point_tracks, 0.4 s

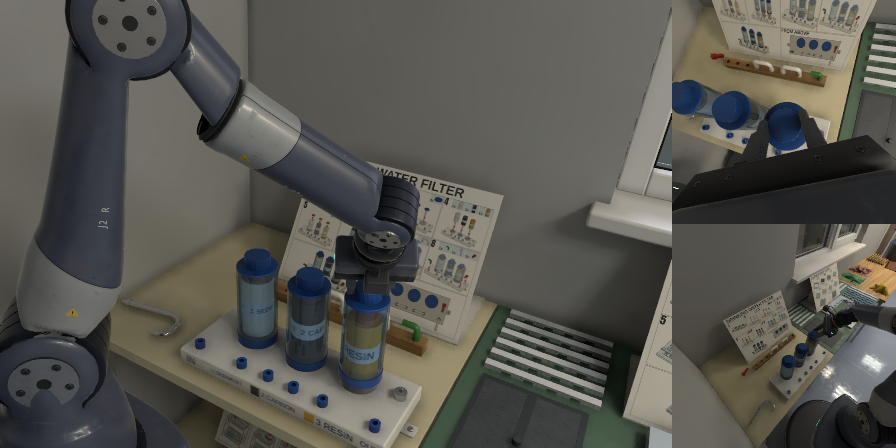R 50 94 852, -5 48 87, 100 4 3, 43. Base. Camera 686, 6 -89 -45
0: (376.6, 250.2, 0.747)
1: (347.1, 284.3, 0.851)
2: (388.2, 285.8, 0.853)
base: (0.000, 0.000, 0.000)

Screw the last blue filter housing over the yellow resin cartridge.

0: (376.3, 254.4, 0.750)
1: (350.2, 287.9, 0.854)
2: (384.7, 289.2, 0.856)
